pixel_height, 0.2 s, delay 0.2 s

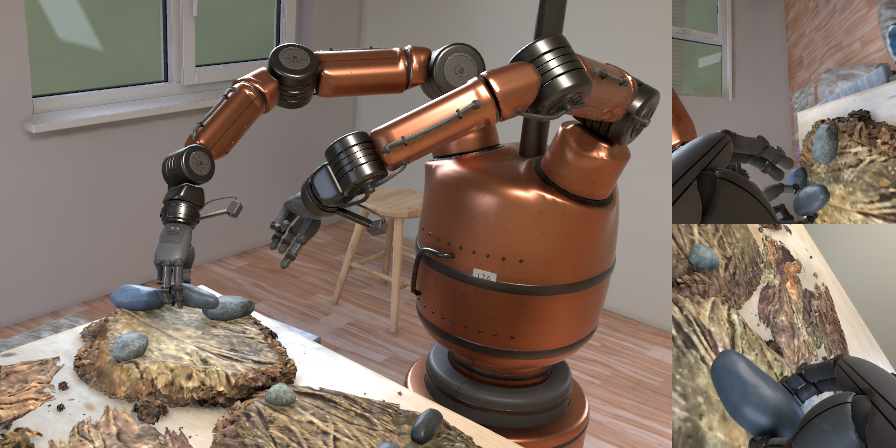R -227 588 1237, 5 100 -3, -17 -2 -99, 29, tips 13 20 104, 20 63 105, 5 60 105, -9 36 47. L -58 480 1173, -48 87 -11, 21 -1 -98, 55, tips 13 -6 104, 20 -73 105, 5 -73 106, -8 -34 55. Camera 697, 2 34 94, 100 -5 0

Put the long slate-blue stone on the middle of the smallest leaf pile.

R170309077500513500485t502527490i499485496m499486495r500500500 L281252217500500500499t500500500i500500500m500500500r500500500
